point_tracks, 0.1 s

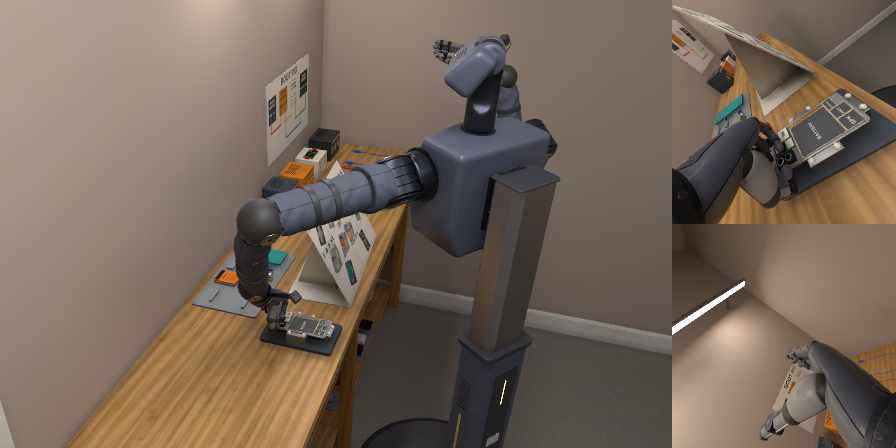R 312 -529 1950, -98 -18 2, 11 -54 84, 96, tips 15 -12 123, 21 106 124, 4 106 125, -13 107 122, -28 104 102. L -153 268 1719, 1 86 51, -28 49 -83, 11, tips 18 -28 107, 17 -66 109, 7 -44 65, -10 -42 58, -22 -41 53. Base. Camera 1135, 4 -87 -50
0: (476.7, 55.5, 1.948)
1: (438.2, 54.7, 1.901)
2: (437.2, 42.9, 1.998)
3: (0.015, -0.012, 0.123)
4: (0.021, 0.106, 0.124)
5: (0.004, 0.106, 0.125)
6: (-0.013, 0.107, 0.122)
7: (-0.028, 0.104, 0.102)
10: (275.3, 286.7, 1.658)
11: (275.5, 326.7, 1.706)
12: (279.7, 319.5, 1.732)
13: (0.018, -0.028, 0.107)
14: (0.017, -0.066, 0.109)
15: (0.007, -0.044, 0.065)
16: (-0.010, -0.042, 0.058)
17: (-0.022, -0.041, 0.053)
base: (0.000, 0.000, 0.000)

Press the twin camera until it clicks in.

0: (476.7, 55.6, 1.948)
1: (438.2, 54.8, 1.902)
2: (437.2, 42.9, 1.999)
10: (275.2, 286.7, 1.658)
11: (275.5, 326.8, 1.706)
12: (279.7, 319.5, 1.732)
13: (0.018, -0.029, 0.107)
14: (0.017, -0.067, 0.109)
15: (0.007, -0.044, 0.066)
16: (-0.010, -0.042, 0.059)
